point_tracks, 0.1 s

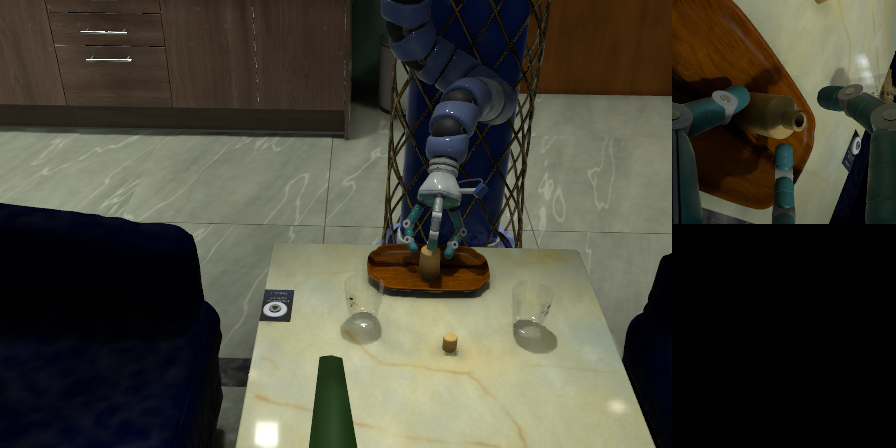R 189 44 1501, -18 95 -24, -89 -26 -38, 62, tips 0 -40 147, 34 20 146, -34 19 147. Camera 1635, 0 -83 -55
0: (439.5, 188.1, 1.529)
1: (448.1, 250.7, 1.517)
2: (413.0, 240.3, 1.485)
3: (0.000, -0.040, 0.147)
4: (0.034, 0.020, 0.146)
5: (-0.034, 0.019, 0.147)

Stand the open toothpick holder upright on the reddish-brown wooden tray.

0: (440.8, 174.0, 1.508)
1: (452.2, 238.2, 1.498)
2: (411.1, 225.6, 1.461)
3: (0.000, -0.046, 0.147)
4: (0.039, 0.023, 0.146)
5: (-0.040, 0.023, 0.147)
